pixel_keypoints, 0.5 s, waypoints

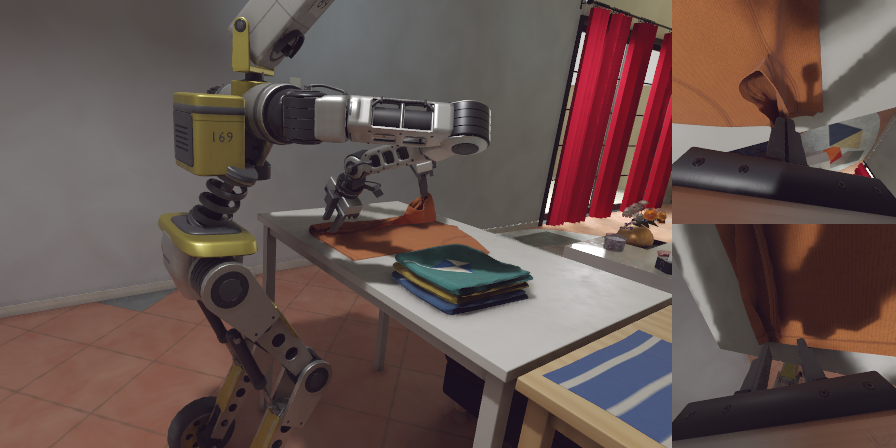R -14 -5 1153, -35 66 67, 42 75 -52, 36. L 276 -101 1338, 22 84 49, -9 -48 87, 2. Base. Camera 1130, 6 -96 -28

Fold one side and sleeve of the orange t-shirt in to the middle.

R510448501491486498498506501 L570385535574436528575437534 B500500500
